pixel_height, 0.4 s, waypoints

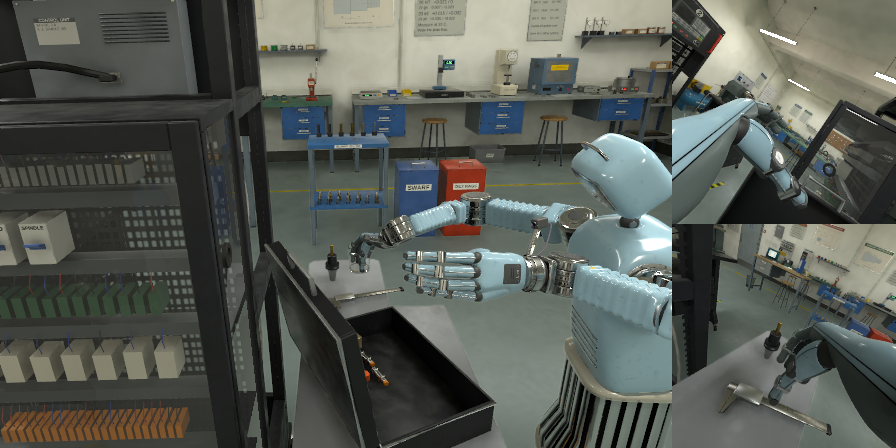R 60 670 1351, -29 95 -7, -28 -1 96, 53, tips 16 54 128, 25 124 127, 7 124 127, -11 125 122, -28 128 106. L 158 357 729, -78 16 60, 62 31 72, 108, tips 16 -23 126, 25 -155 127, 7 -155 127, -11 -156 122, -28 -156 103. Camera 817, -1 37 93, 100 2 0

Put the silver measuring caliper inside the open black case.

R350287042509503466501t500499500i500500500m500500500r500500500l500500500 L430258460500500500500
